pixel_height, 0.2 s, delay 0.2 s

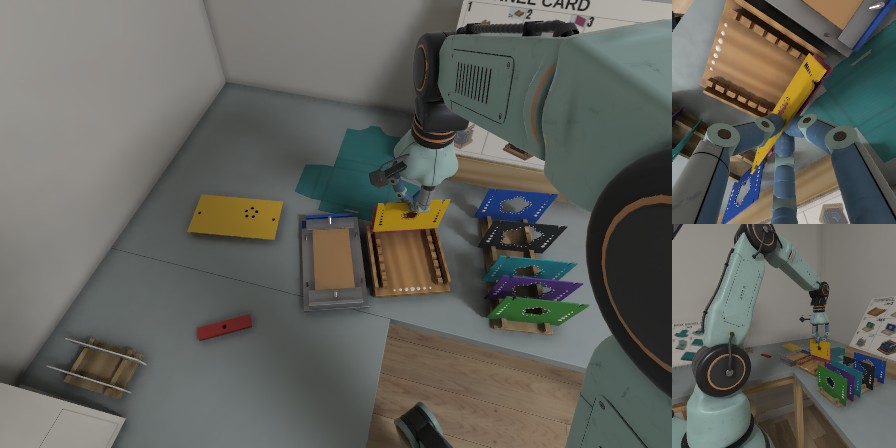R 132 500 382, 0 100 0, -7 0 100, 0, tips 0 -9 147, 6 5 146, -7 5 146. Base. Camera 638, 0 83 56, 100 0 0

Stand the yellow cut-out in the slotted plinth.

R412201135501500501499t500508496i492494494m507495496 B500500500
